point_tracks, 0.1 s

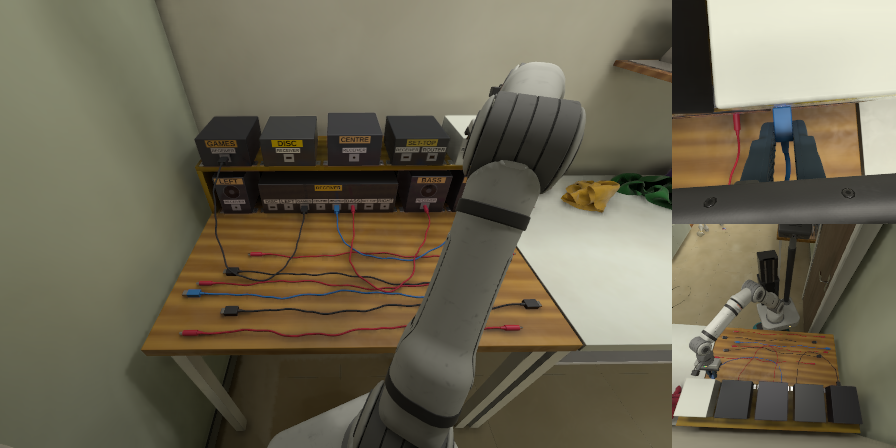R 383 -181 768, 0 45 89, 100 -1 1, 15. Base. Head -21 41. Camera 1359, 0 -75 -66
0: (496.6, 124.0, 0.660)
1: (467.5, 157.3, 0.767)
2: (480.1, 157.3, 0.768)
base: (0.000, 0.000, 0.000)
head: (-0.371, 0.715)

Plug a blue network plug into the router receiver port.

0: (496.7, 124.2, 0.660)
1: (470.3, 157.5, 0.767)
2: (477.5, 157.5, 0.767)
